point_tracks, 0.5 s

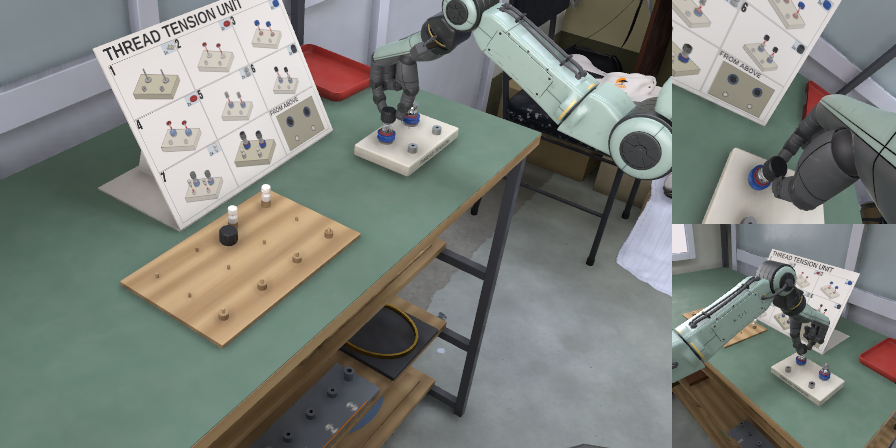R 101 -211 1360, -6 80 60, -66 -48 57, 8, tips 13 38 148, 21 76 150, 9 54 76, -13 51 68. Camera 721, 6 -80 -59
0: (397.4, 45.5, 1.288)
1: (395.7, 110.3, 1.352)
2: (385.0, 104.4, 1.368)
3: (0.013, 0.038, 0.148)
4: (0.021, 0.076, 0.150)
5: (0.009, 0.054, 0.076)
6: (-0.013, 0.051, 0.068)

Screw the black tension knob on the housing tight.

0: (394.8, 46.4, 1.284)
1: (395.2, 112.4, 1.344)
2: (381.0, 104.8, 1.365)
3: (0.018, 0.030, 0.148)
4: (0.020, 0.083, 0.149)
5: (0.009, 0.053, 0.080)
6: (-0.013, 0.050, 0.071)
